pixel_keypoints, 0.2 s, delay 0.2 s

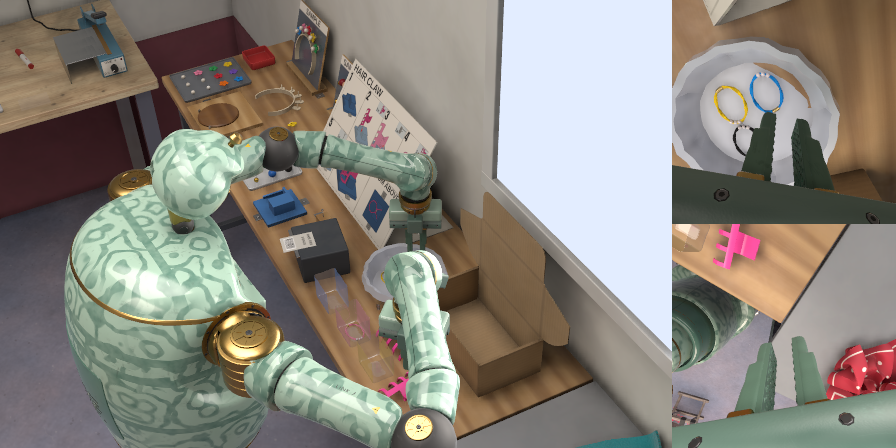R 138 242 1657, 7 77 64, 93 18 -31, 16. L 178 51 2108, 7 76 64, 99 1 -12, 16. Base. Camera 1479, -8 -77 -64

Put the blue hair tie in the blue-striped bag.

R576633500 L578478503587540503571540503
